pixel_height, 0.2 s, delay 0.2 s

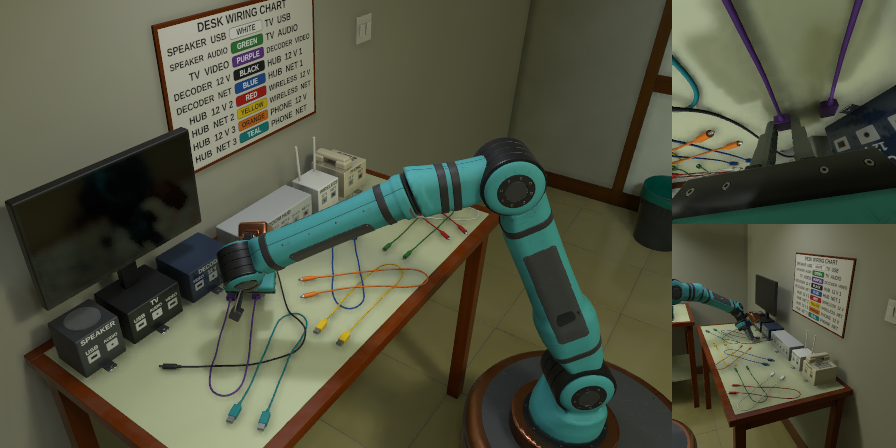R -190 889 1091, 1 80 60, -100 0 2, 20. Base. Camera 915, 0 54 84, 100 0 0

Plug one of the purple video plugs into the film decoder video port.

R249276081500469501480 B500500500
